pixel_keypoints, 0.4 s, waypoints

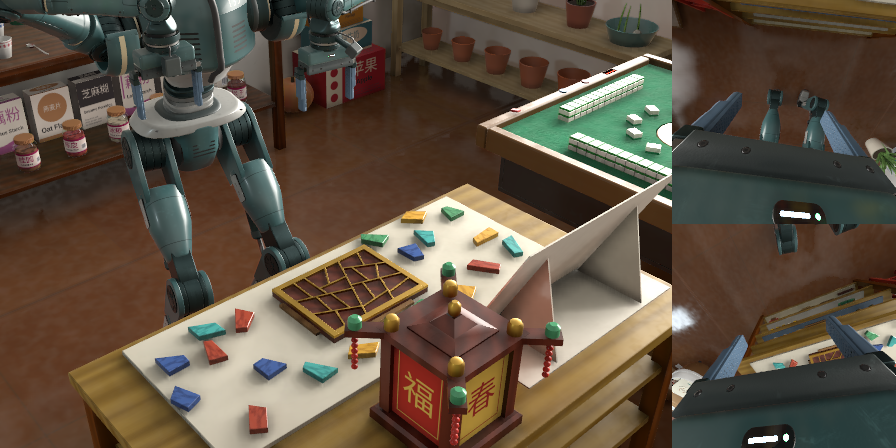R -331 -236 1658, 1 85 53, 85 -29 45, 110. L -21 -275 1820, 1 85 53, -85 29 -45, 110. Base. Camera 991, -1 -85 -53

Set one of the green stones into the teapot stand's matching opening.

R327238500 L489234499464322500514303500 B550477501
